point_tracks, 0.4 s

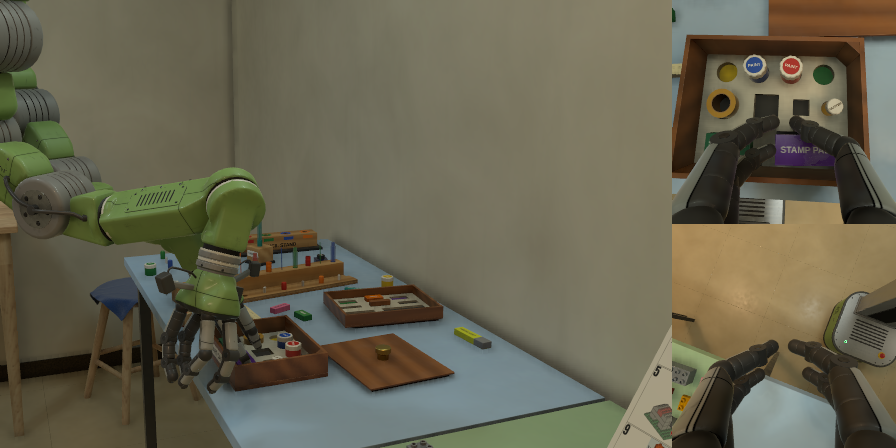R -204 212 1101, -24 97 -4, -71 -15 68, 10, tips 18 -13 147, 18 13 147, -18 29 147, -18 -31 147. L -166 221 1442, 37 85 39, 40 23 -89, 10, tips 18 13 147, 18 -13 147, -18 -17 146, -18 69 145. Base. Camera 572, 1 -98 -21
0: (209.8, 291.0, 1.105)
1: (194.9, 377.6, 1.091)
2: (182.5, 371.6, 1.111)
3: (0.018, -0.013, 0.147)
4: (0.018, 0.013, 0.147)
5: (-0.018, 0.029, 0.147)
6: (-0.018, -0.031, 0.147)
10: (216.2, 290.8, 1.396)
11: (246.6, 347.1, 1.429)
12: (241.7, 341.1, 1.455)
13: (0.018, 0.013, 0.147)
14: (0.018, -0.013, 0.147)
15: (-0.018, -0.017, 0.146)
16: (-0.018, 0.069, 0.145)
base: (0.000, 0.000, 0.000)

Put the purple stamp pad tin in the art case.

0: (209.9, 291.0, 1.106)
1: (195.0, 377.7, 1.091)
2: (182.5, 371.6, 1.111)
10: (212.1, 291.8, 1.390)
11: (247.2, 344.4, 1.430)
12: (242.4, 337.8, 1.456)
14: (0.018, -0.014, 0.147)
15: (-0.018, -0.009, 0.143)
16: (-0.018, 0.062, 0.148)
